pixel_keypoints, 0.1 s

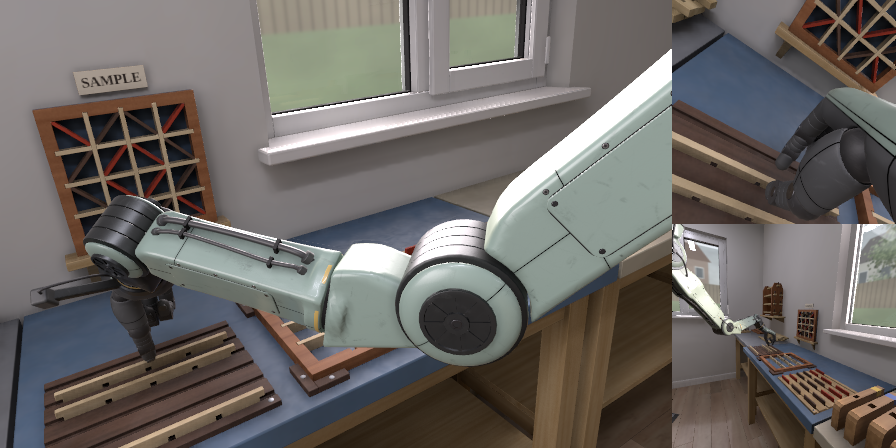R -277 174 704, 2 90 44, -39 -40 83, 6, tips 19 38 149, 21 74 150, 8 52 90, -14 48 79. Base. Camera 449, -9 -93 -37

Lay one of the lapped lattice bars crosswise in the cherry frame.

R279580496298693495297674500t500501500i500500500m500500500r500500500 B500500500
